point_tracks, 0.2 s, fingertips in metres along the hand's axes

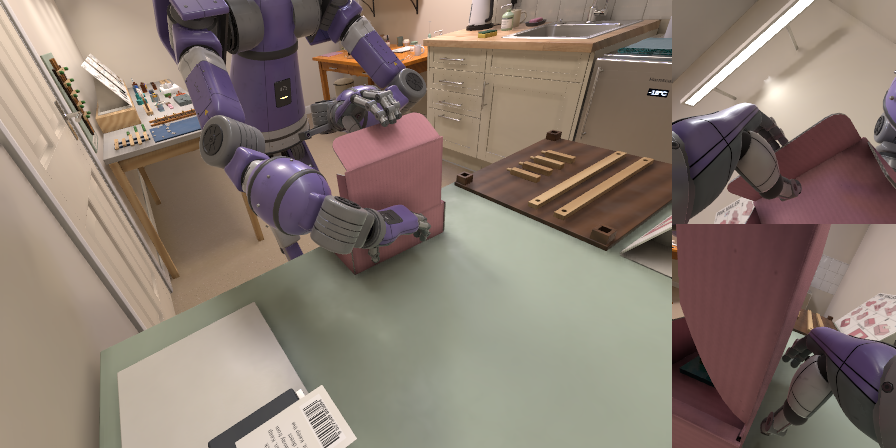R 118 38 683, 20 55 81, 80 -57 18, 83, tips 15 -2 124, 21 96 126, 4 96 125, -13 97 122. L 83 -166 627, 55 72 -43, -11 57 82, 52, tips 14 -14 124, 21 -80 126, 4 -80 126, -12 -81 121. Base. Camera 1261, -14 -82 -56
0: (389.5, 207.2, 0.585)
1: (373.6, 257.0, 0.673)
2: (413.1, 227.3, 0.692)
3 thumb: (0.015, -0.002, 0.124)
4 index: (0.021, 0.096, 0.126)
5 middle: (0.004, 0.096, 0.125)
6 ring: (-0.013, 0.097, 0.122)
10: (343.5, 97.0, 0.678)
11: (375.8, 147.8, 0.656)
12: (384.3, 117.4, 0.598)
13 thumb: (0.014, -0.014, 0.124)
14 index: (0.021, -0.080, 0.126)
15 middle: (0.004, -0.080, 0.126)
16 ring: (-0.012, -0.081, 0.121)
base: (0.000, 0.000, 0.000)

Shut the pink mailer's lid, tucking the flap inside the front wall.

0: (389.2, 207.2, 0.585)
1: (373.4, 257.0, 0.673)
2: (412.9, 227.3, 0.692)
3 thumb: (0.016, -0.002, 0.124)
4 index: (0.022, 0.096, 0.126)
10: (338.3, 81.1, 0.671)
11: (368.3, 135.5, 0.660)
12: (378.5, 106.4, 0.599)
13 thumb: (0.015, -0.014, 0.124)
14 index: (0.020, -0.080, 0.126)
15 middle: (0.004, -0.080, 0.125)
